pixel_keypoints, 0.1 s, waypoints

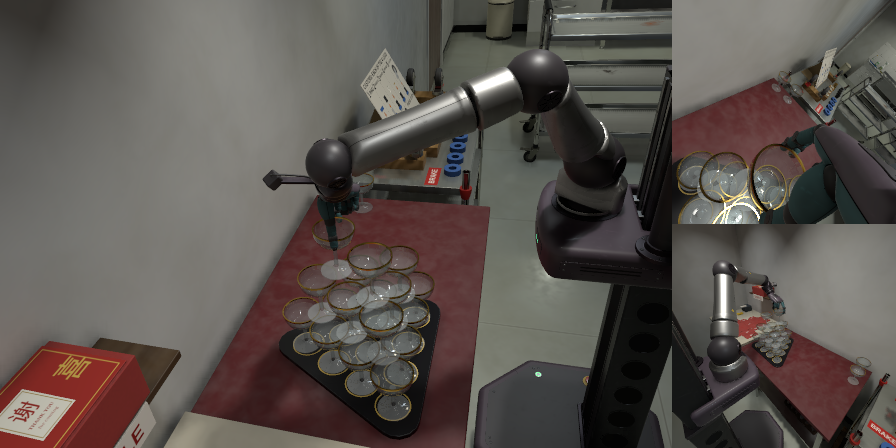R -3 12 1094, 9 83 56, 2 -56 83, 76, tips 15 3 125, 24 96 127, 7 93 126, -10 43 56, -22 42 51. Base. Camera 960, -9 -83 -56

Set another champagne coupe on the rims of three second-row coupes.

R494442503501539508502503497t500515500i499494501m499489499r500499500l500500500 B500500500
